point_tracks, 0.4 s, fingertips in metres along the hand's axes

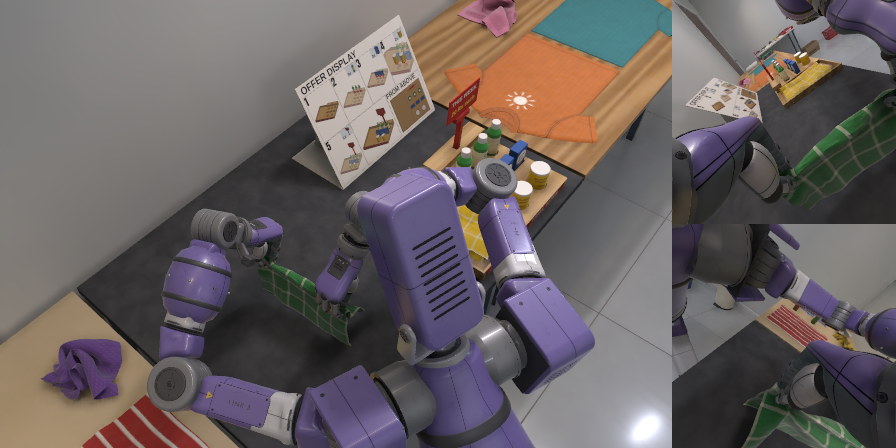R 10 174 1303, 3 64 77, -65 60 -47, 0, tips 15 44 125, 21 57 125, 2 51 127, -13 48 122. L -141 77 1392, 4 64 77, -65 60 -46, 0, tips 16 -30 123, 20 -44 123, 4 -42 123, -12 -47 121. Base. Camera 1256, -3 -64 -77
0: (338.2, 274.1, 1.211)
1: (343.2, 304.8, 1.308)
2: (336.8, 311.2, 1.299)
3 thumb: (0.015, 0.044, 0.125)
4 index: (0.021, 0.057, 0.125)
5 middle: (0.002, 0.051, 0.127)
6 ring: (-0.013, 0.048, 0.122)
10: (263.9, 223.2, 1.299)
11: (267.3, 260.9, 1.387)
12: (273.7, 255.2, 1.396)
13 thumb: (0.016, -0.030, 0.123)
14 index: (0.020, -0.044, 0.123)
15 middle: (0.004, -0.042, 0.123)
16 ring: (-0.012, -0.047, 0.121)
base: (0.000, 0.000, 0.000)

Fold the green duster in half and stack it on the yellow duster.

0: (338.8, 274.0, 1.211)
1: (343.7, 304.7, 1.308)
2: (337.3, 311.1, 1.299)
3 thumb: (0.018, 0.067, 0.114)
4 index: (0.020, 0.047, 0.121)
5 middle: (0.004, 0.040, 0.122)
6 ring: (-0.013, 0.047, 0.121)
10: (264.1, 222.8, 1.299)
11: (267.5, 260.5, 1.387)
12: (273.9, 254.9, 1.396)
13 thumb: (0.017, -0.048, 0.118)
14 index: (0.019, -0.034, 0.118)
15 middle: (0.004, -0.040, 0.122)
base: (0.001, -0.060, 0.003)
